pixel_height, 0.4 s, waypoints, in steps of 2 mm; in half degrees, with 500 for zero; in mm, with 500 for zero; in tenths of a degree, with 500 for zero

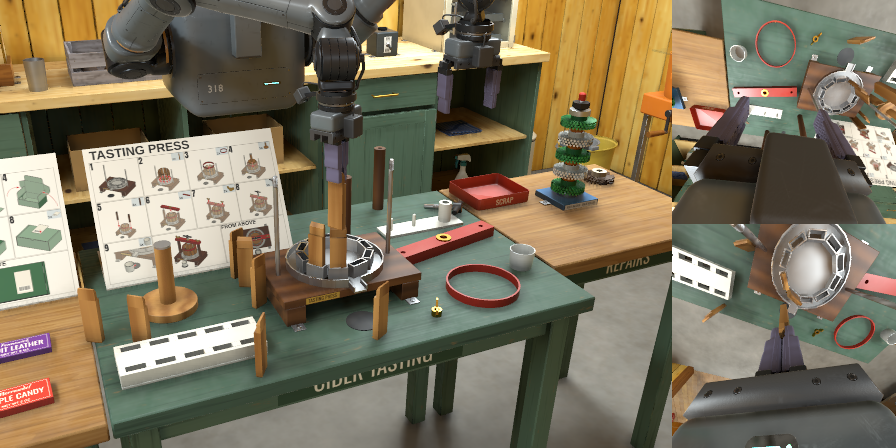R 4 442 1158, 1 100 -1, 56 0 83, 6. L 256 343 1286, 0 100 0, -92 0 -40, 94. Base. Camera 1518, 0 42 91, 100 -1 0

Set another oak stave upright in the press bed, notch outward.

R346166526501496500494 L466102587
